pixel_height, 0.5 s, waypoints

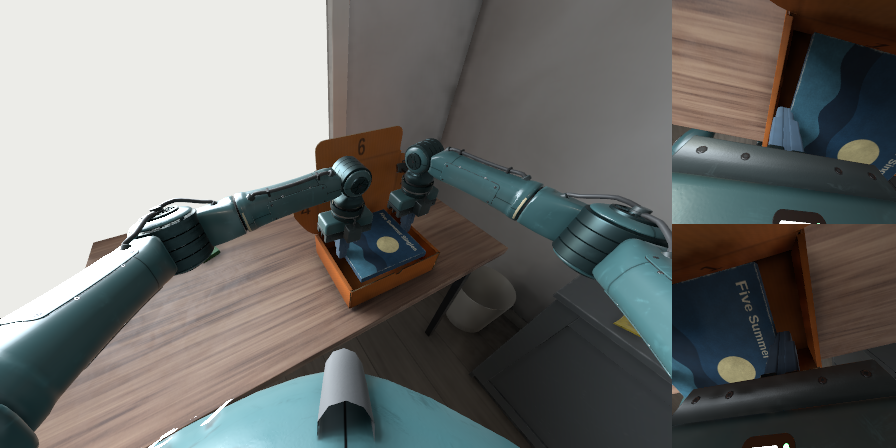R 186 435 470, 1 100 4, 90 -3 43, 0. L 13 438 384, -7 100 -1, 90 7 43, 0. Base. Camera 547, 0 67 74, 100 0 0

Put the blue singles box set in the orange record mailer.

R406224113499498503500 L350246113503500497500 B500500500
